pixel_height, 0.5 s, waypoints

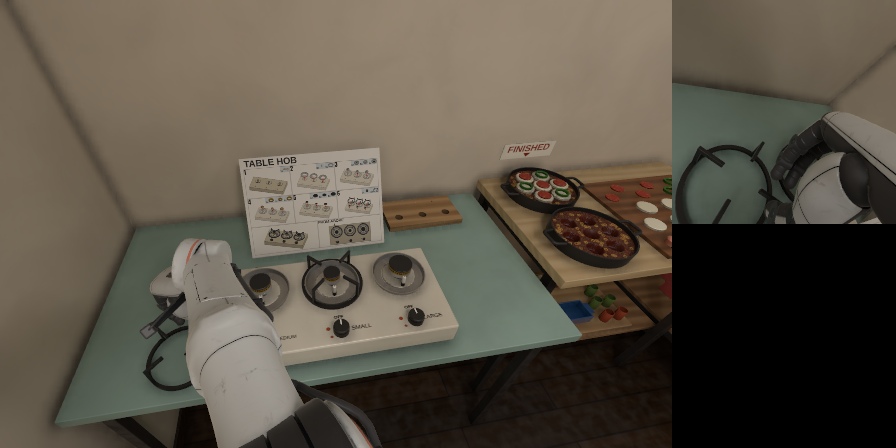R -334 665 412, 1 100 1, -82 0 57, 26, tips 21 43 176, 34 90 178, 9 90 178, -14 57 94, -31 55 85. Base. Camera 762, 0 67 74, 100 0 0

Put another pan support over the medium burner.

R194326063500502500501t500500500i499501499r500500500l500500500 B500500500
